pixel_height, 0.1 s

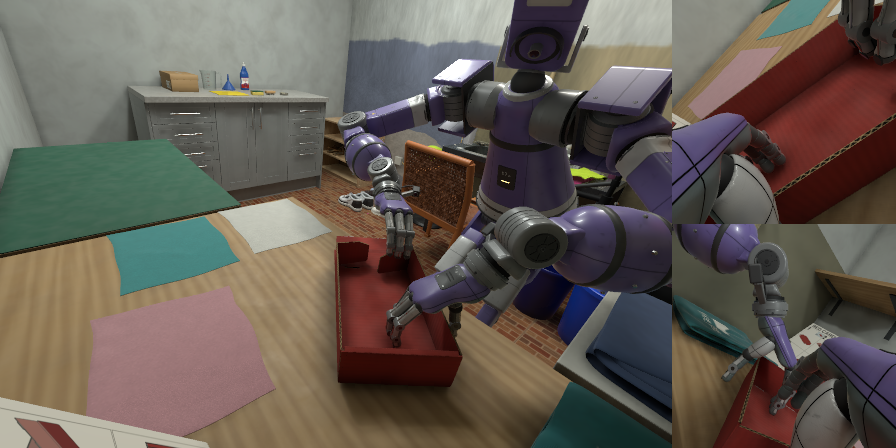R 159 338 542, 1 82 -58, 1 -58 -82, 56, tips 15 11 124, 21 82 125, 4 82 125, -12 82 121. L 181 387 381, 2 100 0, 100 -2 2, 85, tips 15 3 124, 21 -97 125, 4 -97 125, -13 -97 122. Base. Camera 406, 4 46 89, 100 -8 0

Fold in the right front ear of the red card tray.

R401255067500500500498t498502500r500500500 L423331012501500497501t500499500i500499500m500500501r500500500
